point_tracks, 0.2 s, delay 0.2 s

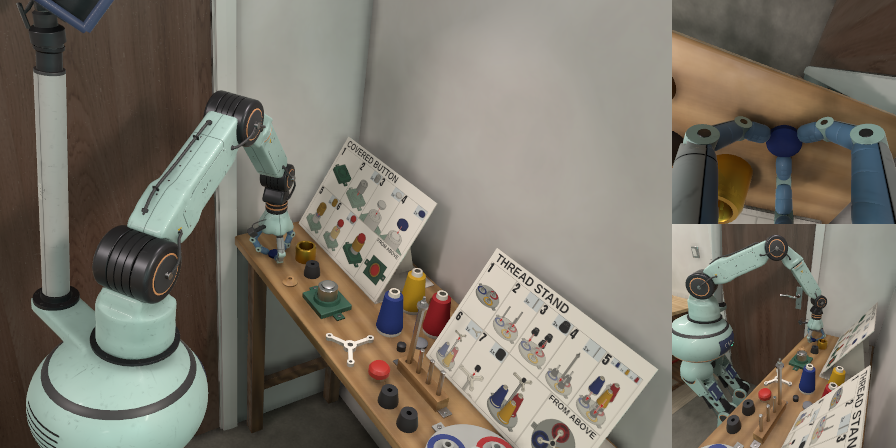R -170 88 1845, -7 85 52, -34 -51 79, 33, tips 0 -25 132, 21 12 132, -21 12 132. Base. Camera 1051, 8 -85 -52
0: (275.1, 217.7, 1.783)
1: (276.6, 259.8, 1.825)
2: (271.5, 249.3, 1.866)
3: (0.000, -0.025, 0.132)
4: (0.021, 0.012, 0.132)
5: (-0.021, 0.012, 0.132)
base: (0.000, 0.000, 0.000)

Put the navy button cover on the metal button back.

0: (274.9, 209.4, 1.759)
1: (277.0, 249.6, 1.812)
2: (272.9, 241.7, 1.841)
3: (0.000, -0.021, 0.130)
4: (0.015, 0.009, 0.129)
5: (-0.015, 0.009, 0.129)
